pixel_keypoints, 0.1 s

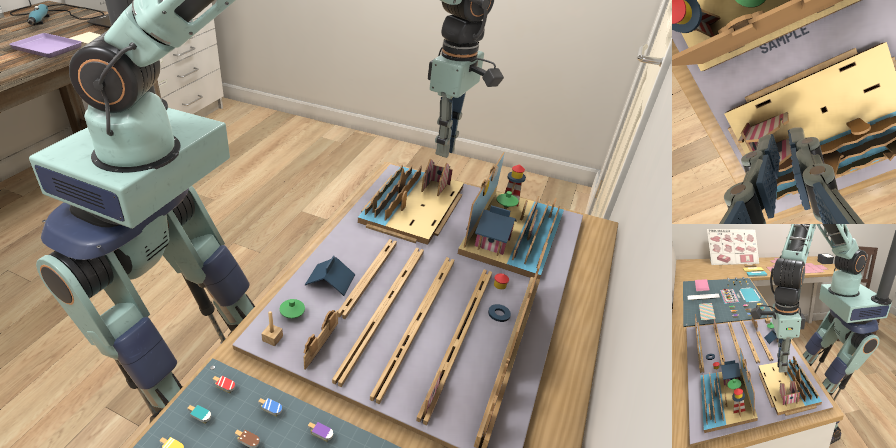R 222 -160 1067, -1 80 61, -59 48 -64, 13. Base. Camera 662, 1 -80 -60

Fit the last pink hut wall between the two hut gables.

R617312456613395458603404460 B500500500
